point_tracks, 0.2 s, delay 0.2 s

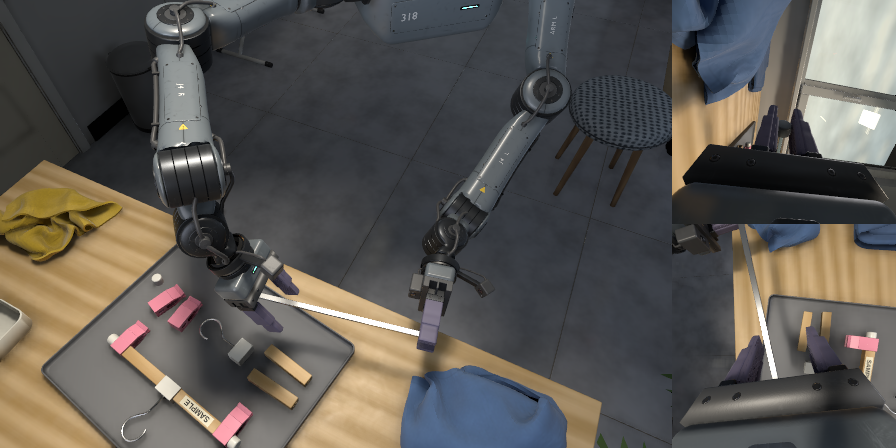R -91 137 793, 47 64 61, -32 76 -56, 60. L 151 192 796, -27 78 -57, -4 -60 -80, 20. Camera 1630, -3 -60 -80
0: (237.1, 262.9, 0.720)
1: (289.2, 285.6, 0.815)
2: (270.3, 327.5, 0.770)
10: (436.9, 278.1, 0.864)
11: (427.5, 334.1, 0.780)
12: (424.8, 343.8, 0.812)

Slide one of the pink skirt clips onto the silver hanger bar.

0: (184.0, 270.9, 0.745)
1: (245.0, 288.6, 0.844)
2: (212.7, 341.8, 0.786)
10: (476.0, 283.8, 0.854)
11: (469.5, 343.6, 0.778)
12: (467.1, 348.3, 0.794)
